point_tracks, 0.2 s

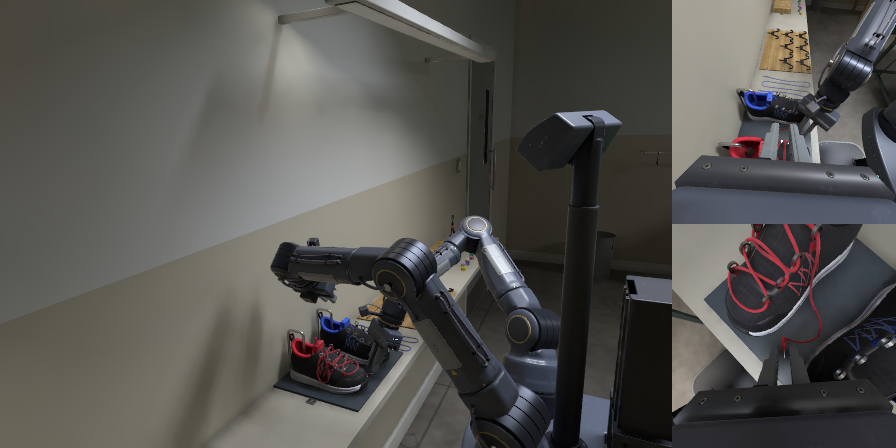R 104 399 1288, -34 94 6, -37 -20 91, 15. L -18 193 1197, 39 49 78, 87 7 -48, 14. Base. Camera 719, -4 -97 -23
0: (386.6, 325.2, 1.280)
1: (374.5, 367.5, 1.272)
2: (369.1, 361.6, 1.304)
10: (308.1, 278.5, 1.104)
11: (333.6, 297.5, 1.189)
12: (322.4, 295.6, 1.206)
base: (0.000, 0.000, 0.000)

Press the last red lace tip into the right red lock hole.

0: (386.7, 328.3, 1.283)
1: (374.7, 370.6, 1.274)
2: (369.2, 364.6, 1.306)
10: (308.1, 278.5, 1.104)
11: (333.6, 297.5, 1.189)
12: (322.4, 295.6, 1.205)
